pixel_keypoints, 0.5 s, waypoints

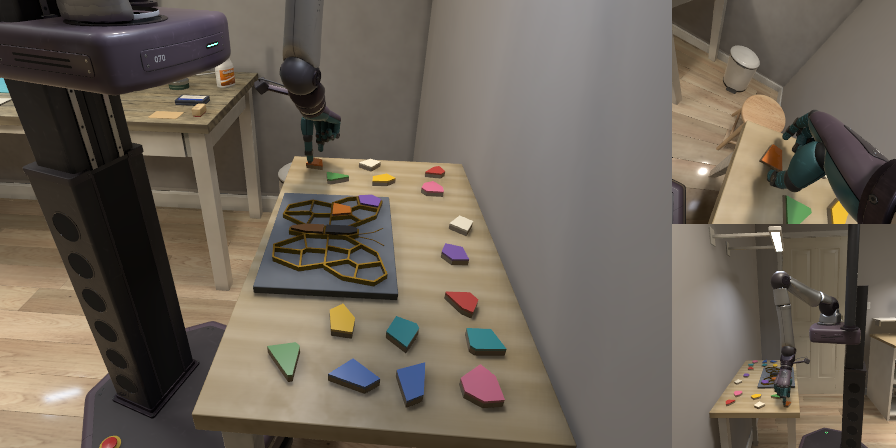R -49 -175 1027, -1 84 54, 33 -50 80, 35, tips 15 12 125, 15 81 126, 6 43 74, -10 40 66, -21 39 59. Base. Camera 444, 2 -84 -54

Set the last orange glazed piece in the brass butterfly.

R478330510476407515483397505t500508500i500490500m500500500r500500500l500500499
